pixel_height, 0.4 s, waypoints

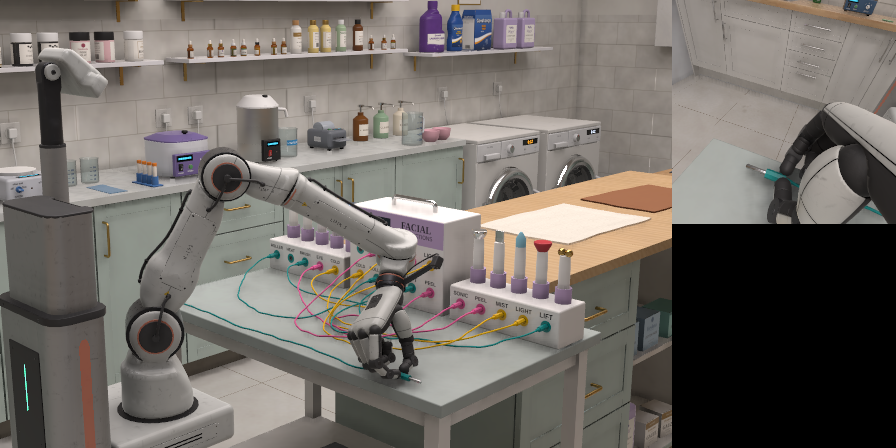R 130 737 1814, 31 90 -30, -70 0 -71, 0, tips 24 52 154, 26 79 156, 9 62 99, -14 57 88, -30 57 80. Base. Camera 746, 0 22 98, 100 0 0

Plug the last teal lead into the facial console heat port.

R404346063499489500501t501504499i501496499m500500493r500501494l500502495 B500500500
